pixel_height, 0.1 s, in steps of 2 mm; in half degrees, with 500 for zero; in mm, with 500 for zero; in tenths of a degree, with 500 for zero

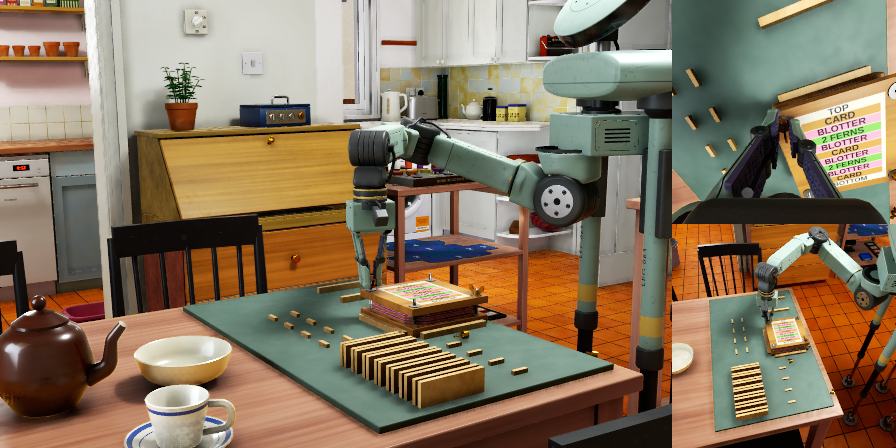R 61 357 1517, 0 100 0, 98 0 21, 11. Base. Camera 1199, 0 16 99, 100 2 0

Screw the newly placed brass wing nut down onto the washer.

R370276421501562501489 B500500500
